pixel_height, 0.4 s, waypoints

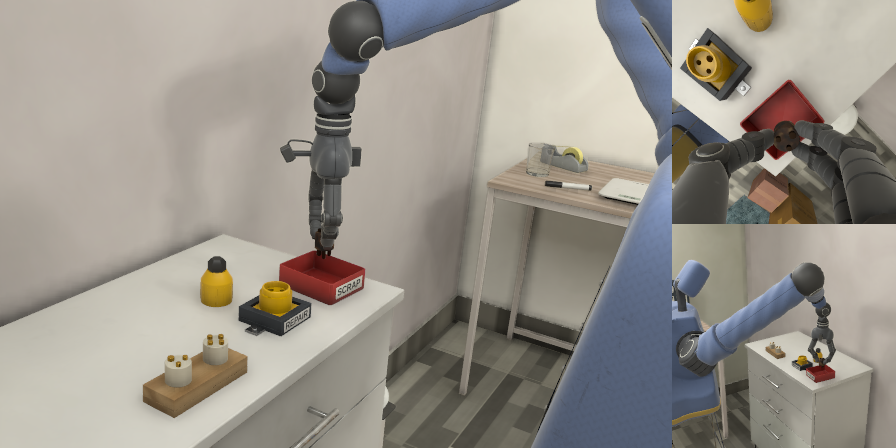R 13 450 1197, 0 100 1, -13 -1 99, 22, tips 0 -22 176, 15 23 178, -15 21 177. Base. Camera 553, 2 34 94, 100 -7 0

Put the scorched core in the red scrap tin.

R326232102501501500486t500527488i500477491m500480492 B500500500
